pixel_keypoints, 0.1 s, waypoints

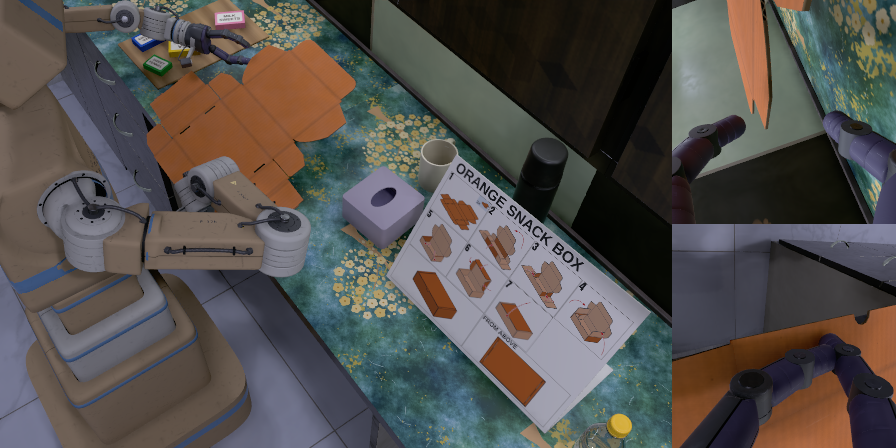R -305 -41 1545, -18 8 98, -56 -82 -4, 0, tips 0 26 136, 0 33 156. L -222 -418 1698, 95 31 -7, -4 34 94, 53, tips 0 35 146, 0 -34 147. Base. Camera 2006, 0 -60 -80

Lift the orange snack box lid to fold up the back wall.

R362462500365477500360466500t500507495i500473496 L363222500410257502408229498t500500500i500500500 B500499500
